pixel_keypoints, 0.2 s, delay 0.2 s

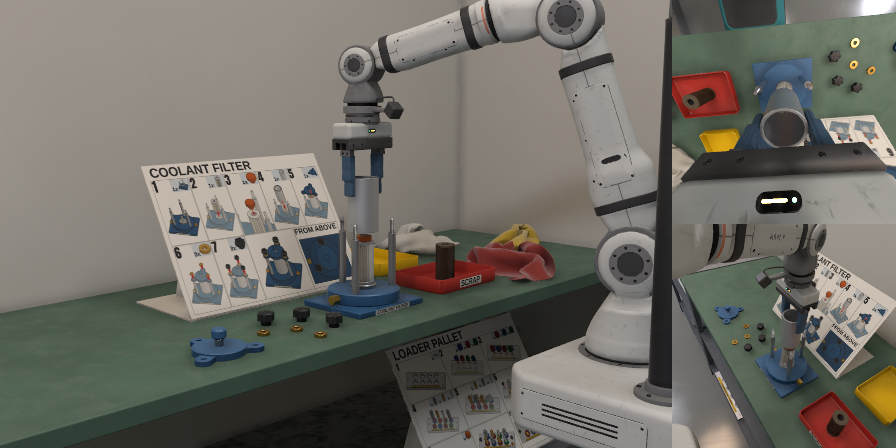R 50 -65 1563, 1 99 15, -73 11 -67, 58. Camera 401, -1 -99 -16

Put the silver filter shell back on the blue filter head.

R526387504539481502513486506
